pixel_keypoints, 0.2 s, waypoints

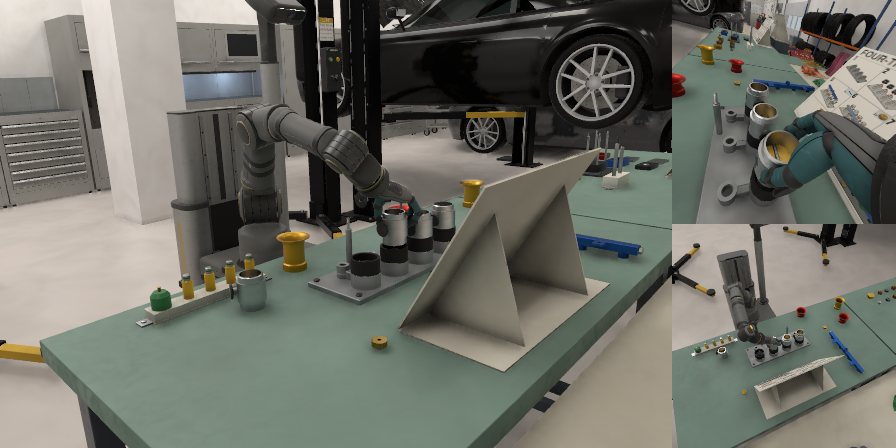R 118 -7 1077, -2 72 69, 99 -7 9, 46, tips 13 11 105, 18 70 105, 3 70 105. Base. Camera 419, -4 -96 -28

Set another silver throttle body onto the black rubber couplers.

R562429503544499502569497501t503537488i498477495m501483496
